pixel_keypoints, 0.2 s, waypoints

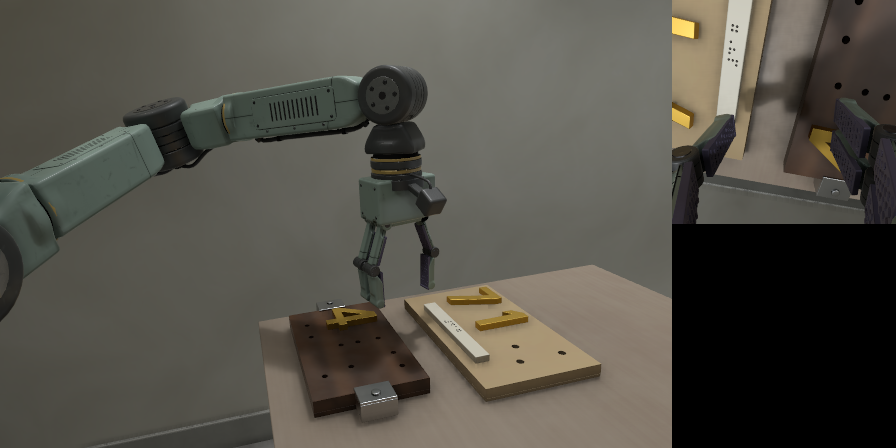R 87 81 619, 7 96 26, -90 17 -40, 75. Camera 320, -8 -96 -26

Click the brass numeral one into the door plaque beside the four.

R582454490605570510563604470
